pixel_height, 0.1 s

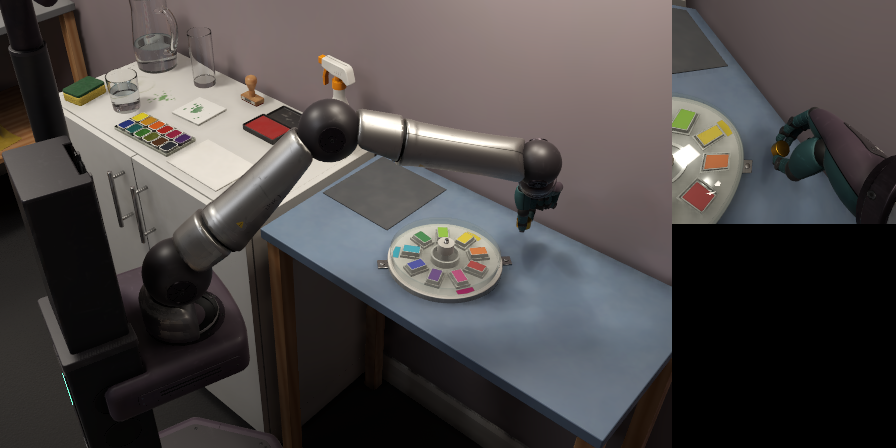R 358 917 1164, 0 100 0, 37 0 93, 19, tips 15 30 124, 24 65 125, 6 64 125, -10 42 56, -22 42 51. Base. Camera 1006, 0 62 78, 100 0 0

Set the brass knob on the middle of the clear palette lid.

R514220089501475500486t502517494i498490497m500492497r500500500l500500500 B500500500
